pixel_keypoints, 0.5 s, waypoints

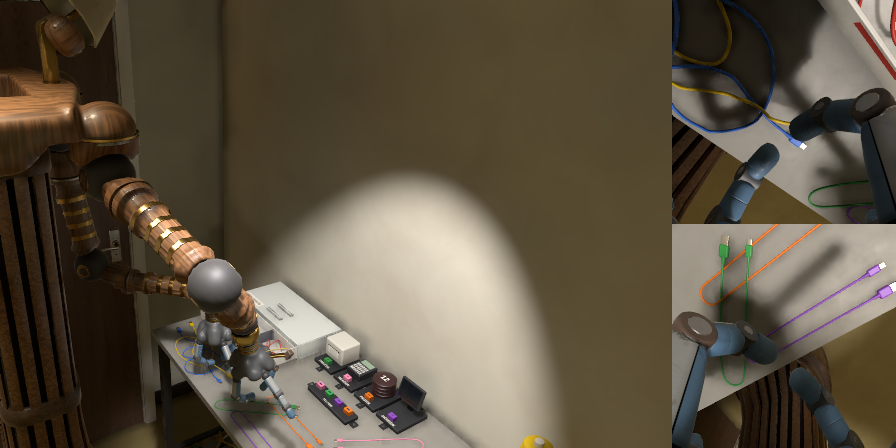R -230 499 1701, 7 85 51, -67 42 -60, 23, tips 0 -21 163, 146 0 158, 0 21 163, -146 0 157. L -406 474 1987, -2 91 42, 80 -24 55, 21, tips 0 20 163, 146 0 157, 0 -21 163, -146 0 158. Base. Camera 1277, 6 -92 -38

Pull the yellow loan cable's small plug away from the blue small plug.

R416707500426745499417756502t500500500i500500500m500500500r500500500 L390664488396699494387713484t500500500i500500500m500500500r499500500 B500500500
